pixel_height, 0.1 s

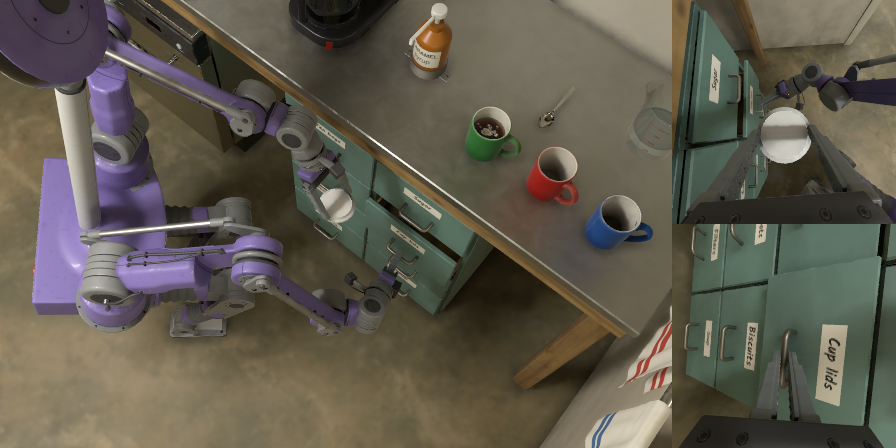R 175 1769 658, 36 47 81, 31 -88 37, 10. L 10 1451 670, 33 90 -26, -62 0 -79, 70. Camera 1827, 1 92 39, 100 -1 0

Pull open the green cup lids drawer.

R386267056500500501491 L335208338499502500497
